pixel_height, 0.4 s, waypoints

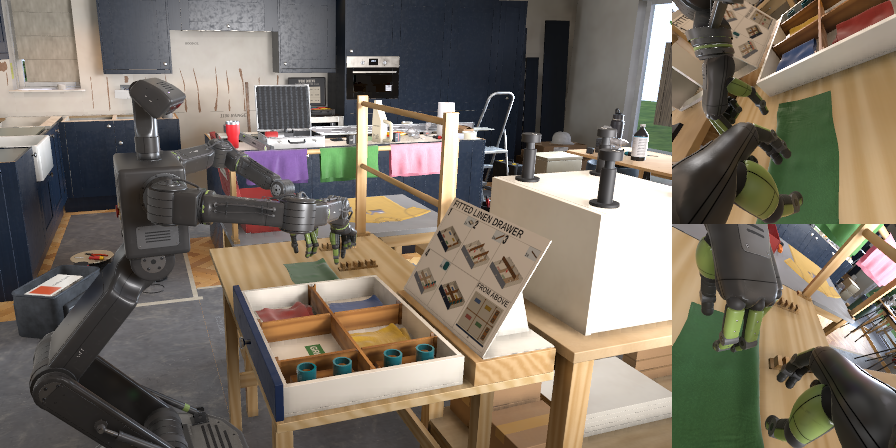R 10 636 1794, 0 100 1, 20 -1 98, 44, tips 15 18 124, 24 76 125, 6 76 125, -10 40 66, -21 39 60. L -109 640 1859, 1 100 -1, -75 1 66, 43, tips 15 -18 124, 24 -76 125, 6 -76 125, -10 -40 66, -22 -39 59. Base. Camera 717, 0 28 96, 100 0 0

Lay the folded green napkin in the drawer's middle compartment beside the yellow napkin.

R329263045502446500501t500500500i500500500m500500500r500500499l500500500 L299265041499556499499t500500500i500500500m500500500r500500500l500500500
